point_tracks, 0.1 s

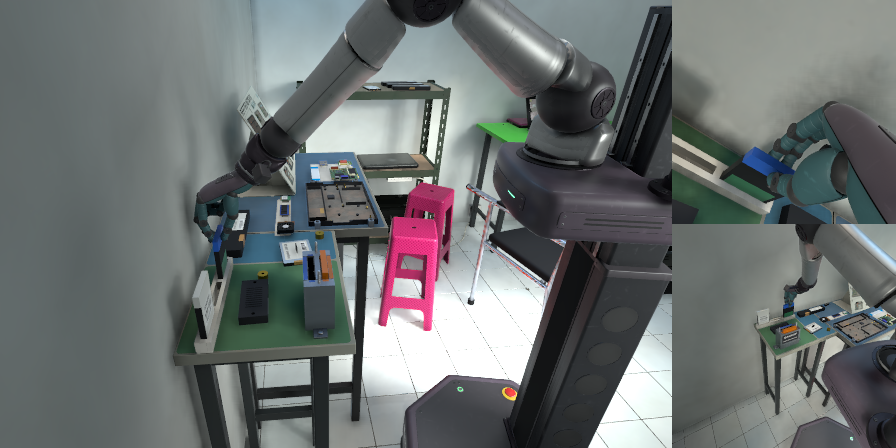R -239 20 799, -13 88 45, -99 -7 -15, 7, tips 15 35 125, 24 57 126, 7 57 126, -10 40 66, -22 39 60. Base. Camera 502, 1 -88 -47
0: (216.3, 177.2, 0.745)
1: (223.5, 233.3, 0.801)
2: (209.6, 232.4, 0.797)
3: (0.015, 0.035, 0.125)
4: (0.024, 0.057, 0.126)
5: (0.007, 0.057, 0.126)
6: (-0.010, 0.040, 0.066)
7: (-0.022, 0.039, 0.060)
base: (0.000, 0.000, 0.000)

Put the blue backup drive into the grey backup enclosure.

0: (216.1, 176.5, 0.745)
1: (221.5, 232.7, 0.801)
2: (211.3, 232.0, 0.798)
3: (0.016, 0.048, 0.120)
4: (0.022, 0.051, 0.123)
5: (0.006, 0.052, 0.123)
6: (-0.010, 0.040, 0.064)
7: (-0.021, 0.040, 0.058)
